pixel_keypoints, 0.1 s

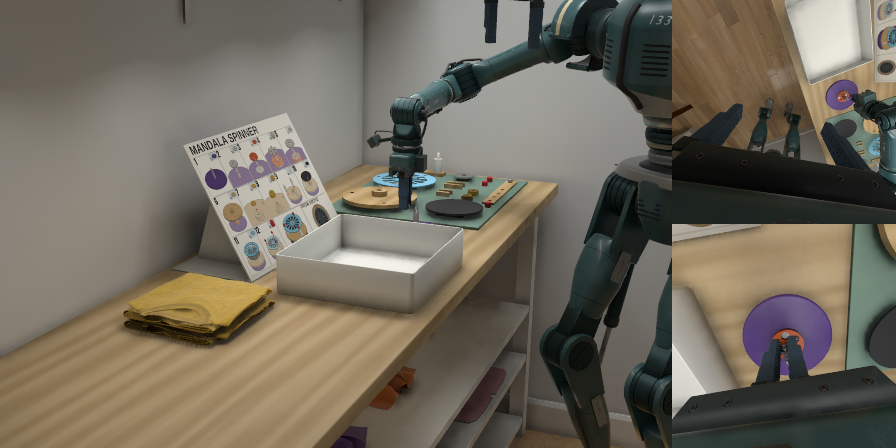R 156 -47 2276, -1 96 28, 35 -26 90, 12. L 326 -343 1870, 0 96 28, -52 -24 82, 110. Base. Camera 668, 0 -96 -28

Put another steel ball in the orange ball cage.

R569404502566483505569480500 L677133500 B500500500
